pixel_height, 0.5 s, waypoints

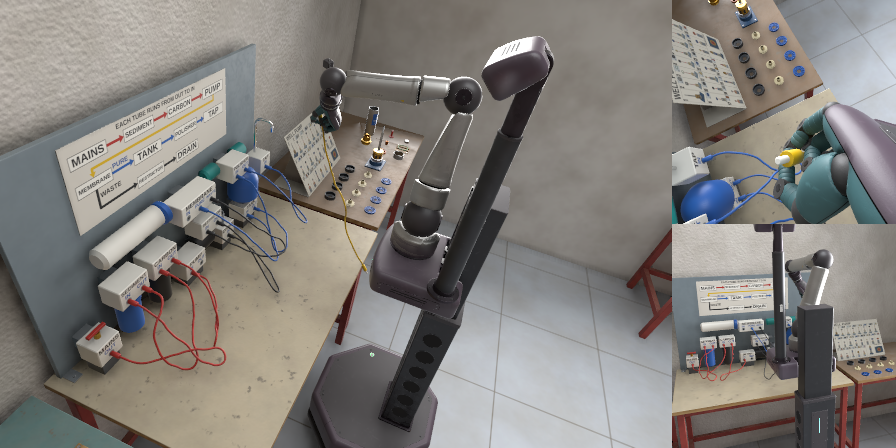R 20 628 1312, -59 73 33, 79 44 43, 0, tips 17 44 105, 19 51 107, 7 45 63, -10 43 56, -22 42 51. Base. Camera 1161, 9 62 78, 99 -14 0

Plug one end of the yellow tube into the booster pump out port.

R314117555501499500500t505519485i505480484m500499502r500499502l501499502
